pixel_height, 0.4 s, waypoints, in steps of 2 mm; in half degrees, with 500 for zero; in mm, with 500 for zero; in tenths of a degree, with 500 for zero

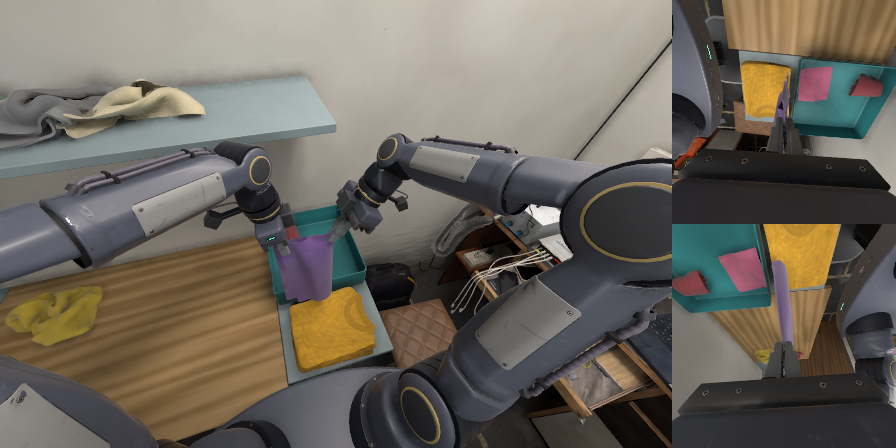R -7 429 362, -57 81 -17, 29 0 -96, 2. L -116 437 330, 13 99 4, -28 0 96, 2. Base. Camera 1572, 0 73 68, 100 0 0

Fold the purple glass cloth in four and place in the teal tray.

R332235572500500500498 L283248568500500500498 B500500500
